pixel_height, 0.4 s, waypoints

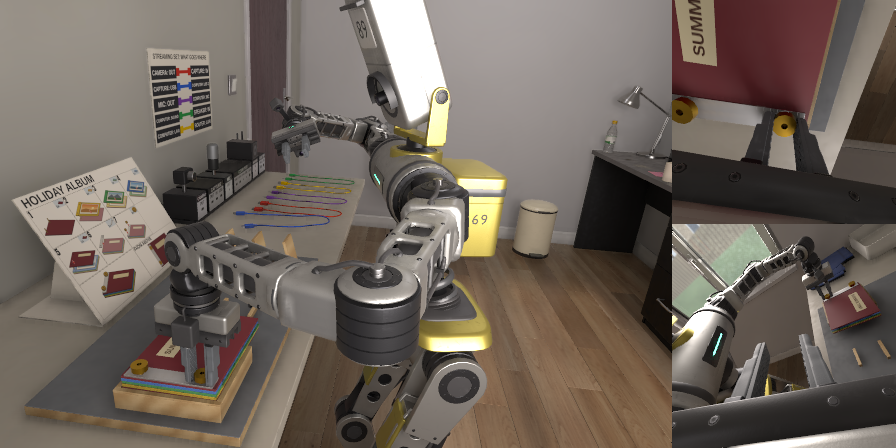R -83 209 1038, 8 25 -96, -93 37 2, 35. L -184 456 573, -1 100 0, 97 1 -23, 23. Base. Camera 545, 1 34 94, 100 -4 0

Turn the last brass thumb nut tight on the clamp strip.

R295154335 L202373088499506499521 B500500500
